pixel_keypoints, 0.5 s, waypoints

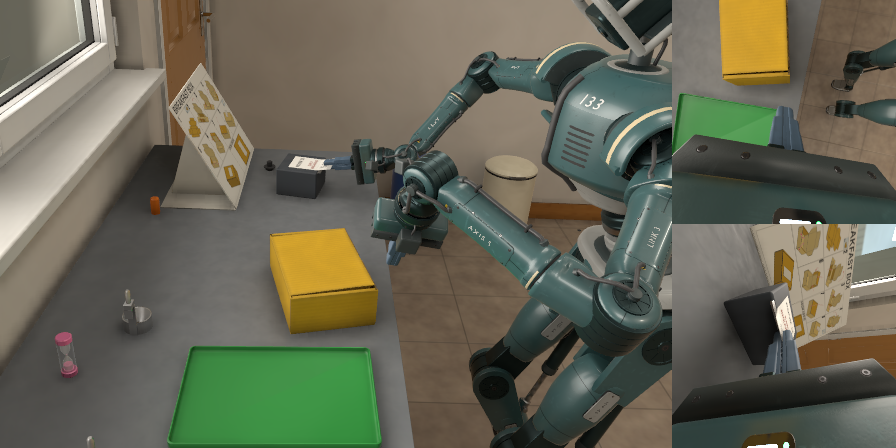R -19 -159 1765, -97 5 25, -16 -89 -43, 0. L 96 54 1098, -18 58 80, 98 17 9, 0. Base. Camera 761, 4 -88 -46

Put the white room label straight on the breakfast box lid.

R541380481498393483495379481 L576484500562548500551545500 B500500500
